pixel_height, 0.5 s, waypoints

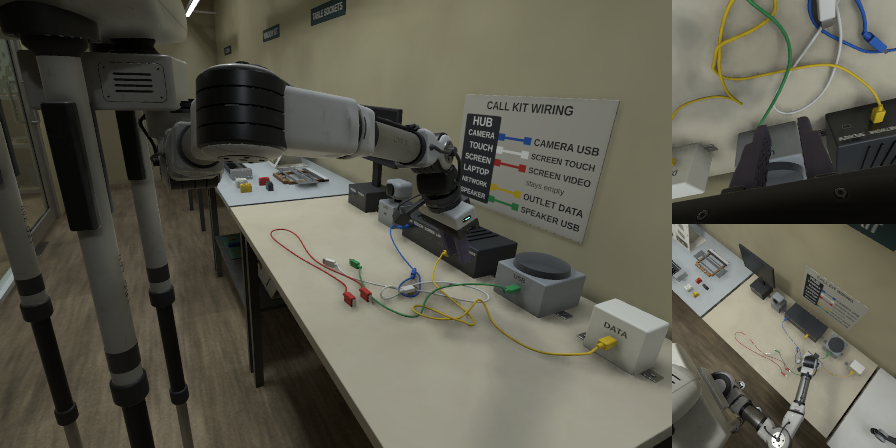R 249 308 694, 39 91 18, -40 -1 92, 28. Base. Camera 425, 1 34 94, 100 -2 0

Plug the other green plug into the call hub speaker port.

R406260084499500501500
